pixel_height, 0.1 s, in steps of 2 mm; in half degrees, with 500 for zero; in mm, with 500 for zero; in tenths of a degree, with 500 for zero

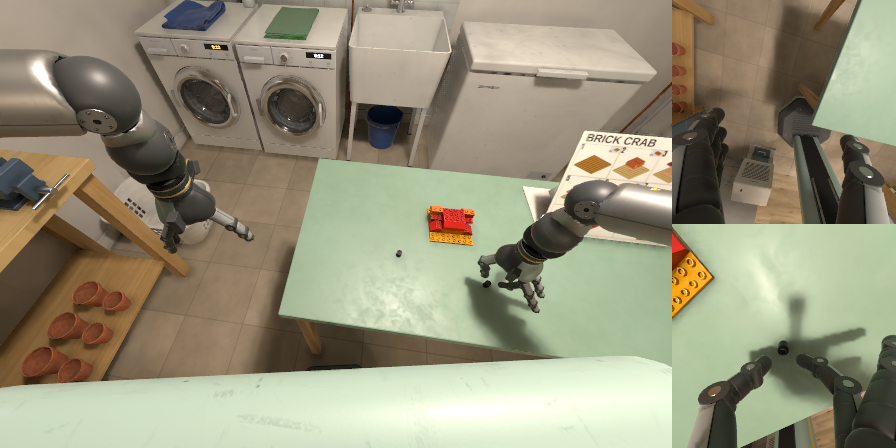R 414 656 270, 0 100 1, 78 1 -62, 27, tips 0 -23 145, 23 102 129, 0 21 147, -23 103 129. L -258 469 285, 0 100 0, 100 0 4, 126, tips 0 76 145, 23 -74 147, 0 -74 147, -23 -74 147. Base. Camera 1529, 0 83 56, 100 0 0

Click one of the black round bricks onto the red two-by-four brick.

R493278435500500500501t500500500i500500500m500500500r500500500 L210236530500500500500 B500500500
